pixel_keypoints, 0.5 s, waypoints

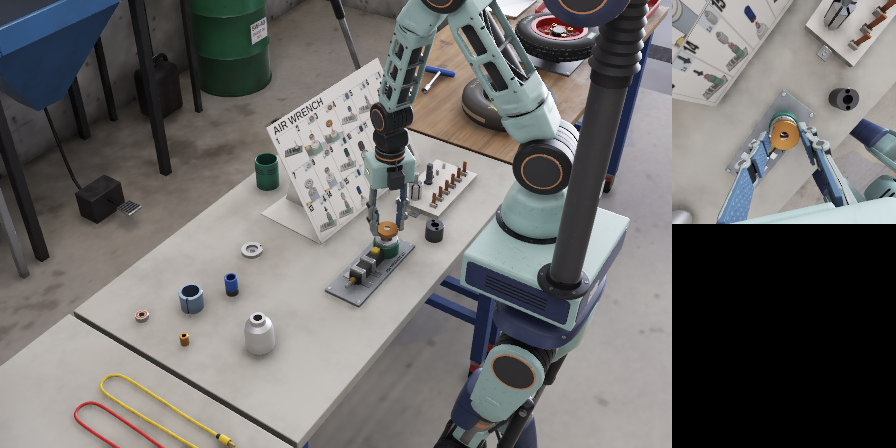R 114 -2 1774, 1 77 63, 96 -19 22, 48. Base. Camera 2029, -1 -78 -63

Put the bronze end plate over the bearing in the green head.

R551442507537509507562502506
